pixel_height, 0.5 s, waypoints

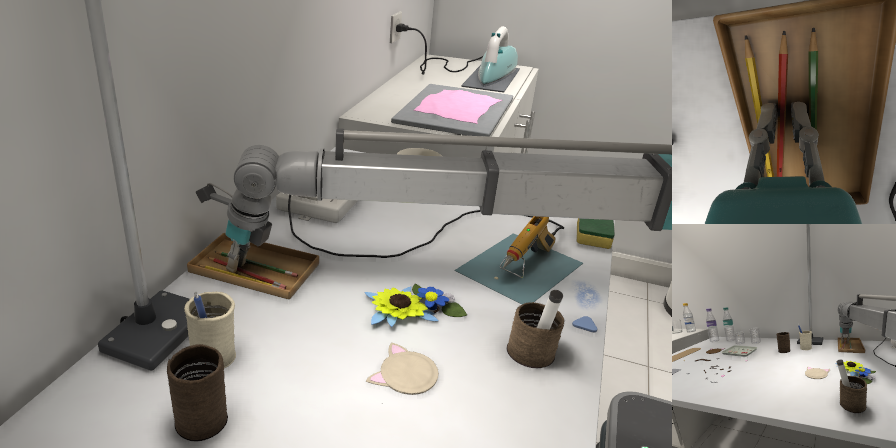R -165 592 915, -25 96 12, 45 1 89, 13. Camera 612, 1 49 87, 100 -2 0

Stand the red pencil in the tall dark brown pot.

R274273019499500498500
